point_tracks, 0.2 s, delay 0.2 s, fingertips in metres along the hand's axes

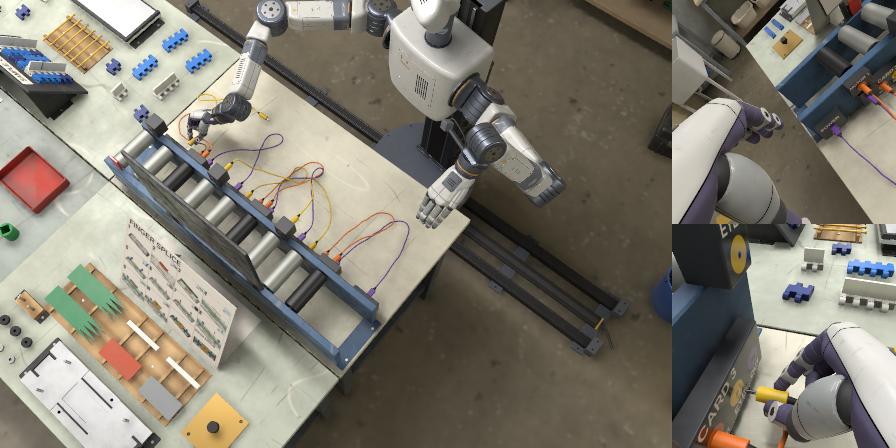R -463 -278 2092, -38 71 59, -73 -62 28, 2, tips 16 35 125, 16 59 126, 7 45 62, -10 43 56, -22 41 51. L 254 -53 1594, 3 38 93, 76 -62 22, 96, tips 15 12 123, 21 -106 124, 4 -106 125, -13 -107 122, -28 -104 102. Base. Camera 1880, -3 -38 -93
0: (202.6, 107.7, 2.021)
1: (195.4, 139.8, 2.089)
2: (191.0, 135.9, 2.095)
3 thumb: (0.016, 0.035, 0.125)
4 index: (0.016, 0.059, 0.126)
5 middle: (0.007, 0.045, 0.062)
6 ring: (-0.010, 0.043, 0.056)
7 little: (-0.022, 0.041, 0.051)
10: (443.0, 180.4, 1.483)
11: (453.8, 187.5, 1.607)
12: (420.2, 215.9, 1.581)
13 thumb: (0.015, 0.012, 0.123)
14 index: (0.021, -0.106, 0.124)
15 middle: (0.004, -0.106, 0.125)
16 ring: (-0.013, -0.107, 0.122)
17 little: (-0.028, -0.104, 0.102)
base: (0.000, 0.000, 0.000)

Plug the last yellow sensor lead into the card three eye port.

0: (203.2, 109.1, 2.028)
1: (195.8, 140.8, 2.096)
2: (191.7, 137.2, 2.102)
3 thumb: (0.016, 0.046, 0.121)
4 index: (0.017, 0.049, 0.123)
6 ring: (-0.010, 0.044, 0.055)
7 little: (-0.021, 0.041, 0.051)
10: (443.1, 180.5, 1.483)
11: (453.9, 187.6, 1.607)
12: (420.3, 216.0, 1.581)
